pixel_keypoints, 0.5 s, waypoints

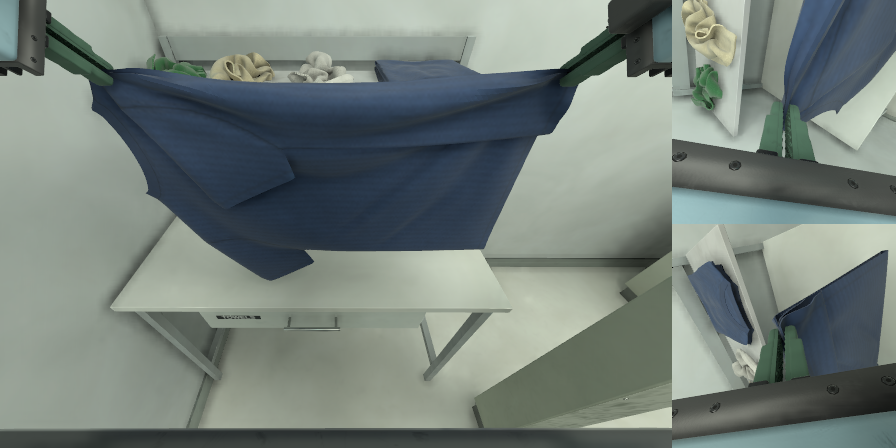R 308 -196 311, 1 3 100, 0 100 -3, 5. L -305 -197 310, 0 3 100, 0 100 -3, 5. Base. Head 0 43. Camera 1415, 0 -73 -68

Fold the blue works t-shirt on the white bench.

R861146547730268529731292530 L137143549268289531269267530 B500500500
